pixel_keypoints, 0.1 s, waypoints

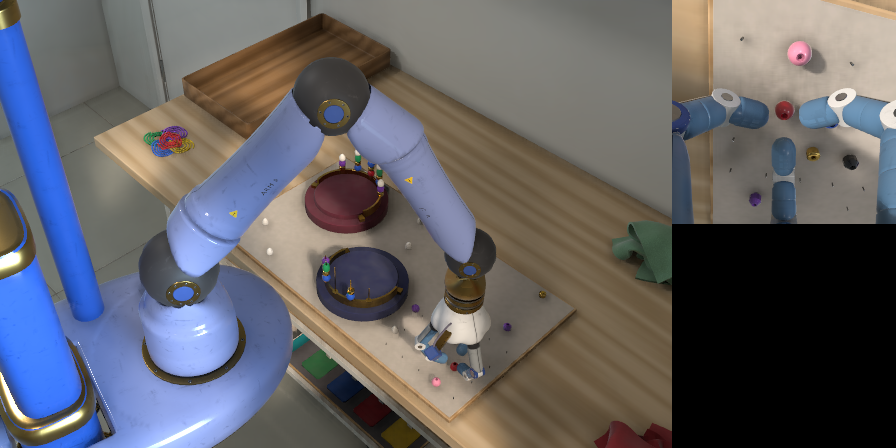R 195 226 1382, 1 73 68, -43 -61 66, 25, tips 0 -20 133, 18 10 132, -18 10 132. Base. Camera 1141, -1 -73 -68

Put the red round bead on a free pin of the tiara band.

R622645514622728514609703512t500500500i500499500m501500499 B500500500
